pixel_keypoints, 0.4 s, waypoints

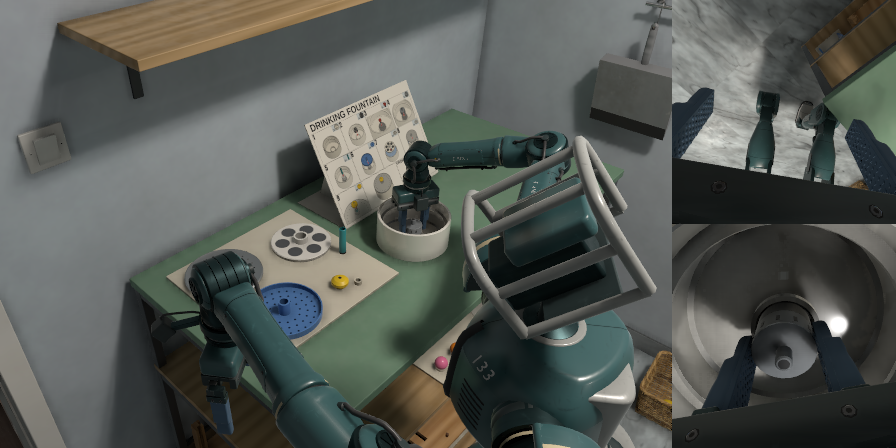R 201 5 1568, 0 81 59, 95 -18 24, 47. L -142 240 863, 0 81 58, 15 -58 80, 110. Base. Camera 964, 0 -81 -58

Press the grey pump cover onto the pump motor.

R579442498565503500585497498 L392658499 B500500500
